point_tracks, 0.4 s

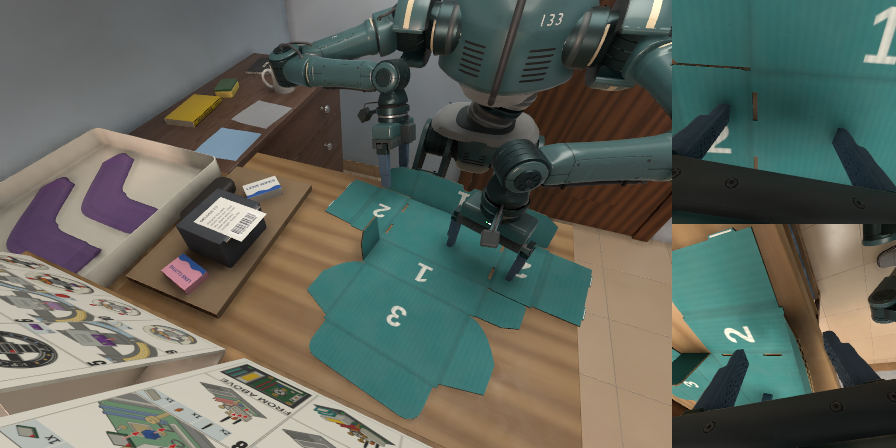R 136 -111 755, 12 90 42, 58 -40 71, 80. L 274 61 627, 5 69 72, -72 -48 51, 110. Base. Camera 526, -5 -69 -73
0: (392.1, 120.2, 0.705)
1: (384.1, 181.1, 0.720)
2: (403.8, 168.1, 0.791)
10: (499.0, 209.4, 0.540)
11: (448.9, 238.0, 0.660)
12: (513.2, 274.1, 0.594)
base: (0.000, 0.000, 0.000)

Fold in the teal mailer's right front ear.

0: (391.7, 122.0, 0.703)
1: (383.6, 183.1, 0.719)
2: (403.4, 169.6, 0.789)
10: (494.4, 218.5, 0.557)
11: (448.5, 246.1, 0.676)
12: (511.8, 280.9, 0.607)
